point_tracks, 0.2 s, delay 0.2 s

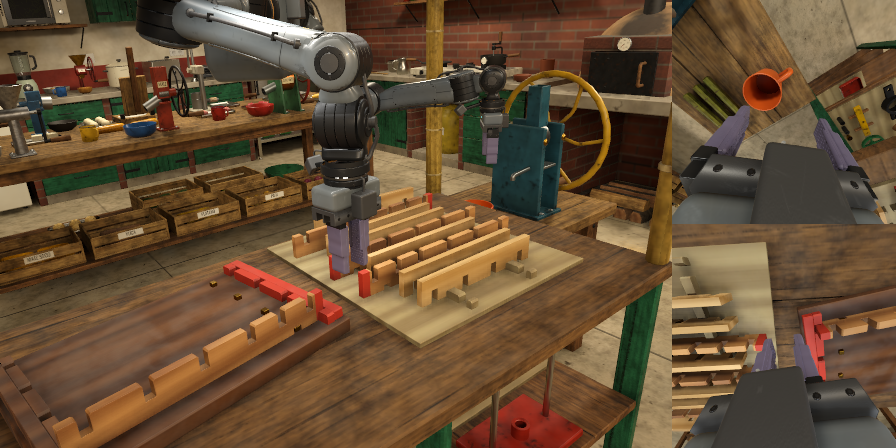R 21 54 782, 6 93 36, -73 28 -62, 28. L 437 -197 1471, 6 93 36, -16 37 -92, 94. Base. Camera 435, -6 -93 -36
0: (344.9, 182.5, 0.739)
1: (360.2, 253.5, 0.797)
2: (337.4, 264.0, 0.767)
10: (490.3, 111.2, 1.427)
11: (490.7, 158.8, 1.419)
12: (486.1, 148.9, 1.523)
base: (0.000, 0.000, 0.000)

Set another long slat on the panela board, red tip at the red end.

0: (386.1, 169.1, 0.791)
1: (389.3, 235.2, 0.856)
2: (386.3, 247.1, 0.812)
10: (490.4, 111.1, 1.427)
11: (490.8, 158.7, 1.418)
12: (486.1, 148.9, 1.523)
